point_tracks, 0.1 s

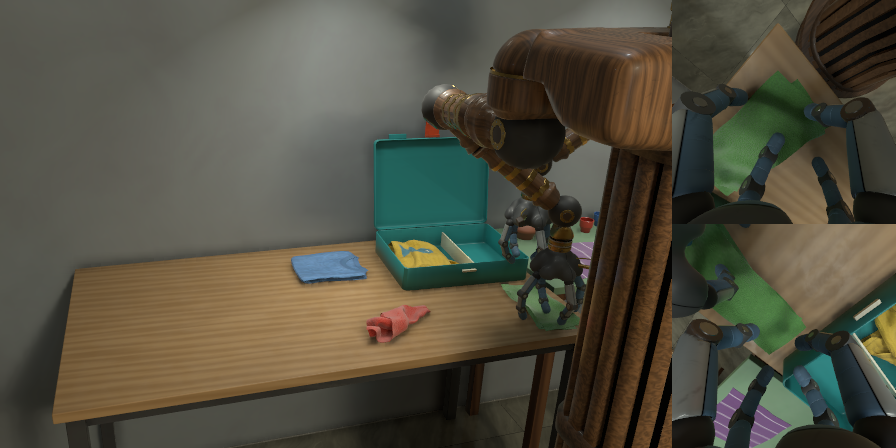R 542 94 1888, -3 93 36, -28 -36 89, 74, tips 0 -60 179, 35 0 179, 0 34 179, -35 0 179. L 577 231 1760, -2 93 36, 31 34 -89, 44, tips 0 52 179, 79 0 179, 0 -11 179, -80 0 179. Base. Camera 872, 3 -93 -37
0: (527.7, 216.8, 1.844)
1: (531.0, 262.2, 1.846)
2: (513.6, 249.1, 1.930)
3: (0.000, -0.060, 0.179)
4: (0.035, 0.000, 0.179)
5: (0.000, 0.034, 0.179)
6: (-0.035, 0.000, 0.179)
10: (554.8, 268.2, 1.717)
11: (555.7, 314.2, 1.732)
12: (541.6, 303.3, 1.788)
13: (0.000, 0.052, 0.179)
14: (0.079, 0.000, 0.179)
15: (0.000, -0.011, 0.179)
16: (-0.080, 0.000, 0.179)
base: (0.000, 0.000, 0.000)

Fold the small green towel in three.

0: (527.0, 217.0, 1.843)
1: (529.9, 262.5, 1.844)
2: (513.7, 249.3, 1.930)
3: (0.000, -0.060, 0.178)
4: (0.036, 0.000, 0.179)
5: (0.000, 0.035, 0.178)
10: (556.0, 263.0, 1.707)
11: (557.2, 309.0, 1.724)
12: (541.9, 298.1, 1.779)
14: (0.080, 0.000, 0.179)
15: (0.000, -0.012, 0.179)
